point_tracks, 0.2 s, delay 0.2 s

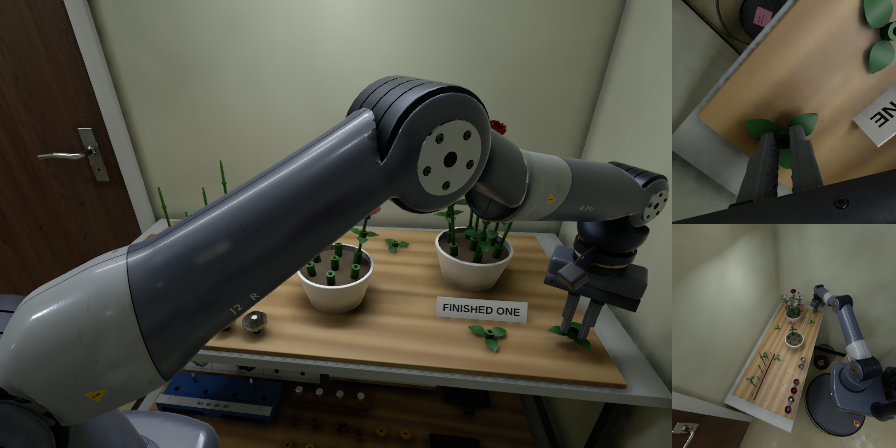R 369 158 570, 4 88 48, -80 -26 55, 13. Base. Camera 477, -4 -88 -48
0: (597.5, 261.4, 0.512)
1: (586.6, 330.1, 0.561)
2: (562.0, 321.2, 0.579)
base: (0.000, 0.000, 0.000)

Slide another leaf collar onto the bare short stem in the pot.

0: (582.1, 202.5, 0.486)
1: (572.6, 280.3, 0.533)
2: (550.5, 273.5, 0.550)
